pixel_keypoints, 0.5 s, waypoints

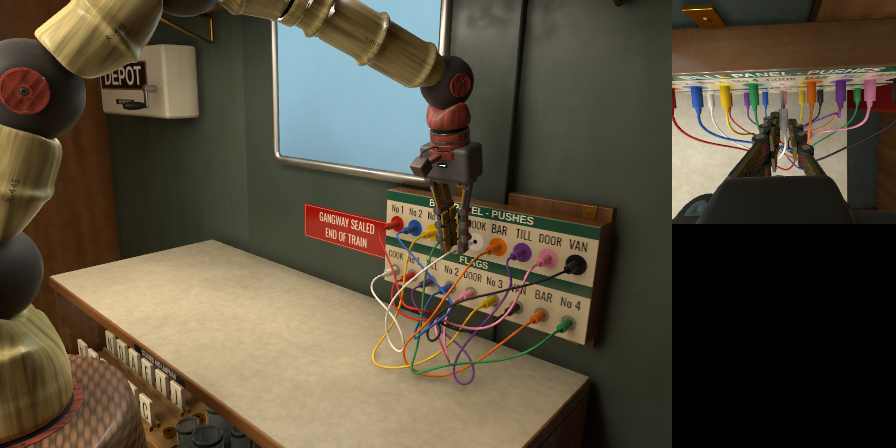R 213 30 923, 14 91 40, 72 18 -67, 14. Base. Camera 486, 1 -97 -25

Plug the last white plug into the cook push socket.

R621426517619518511629522521 B500500500
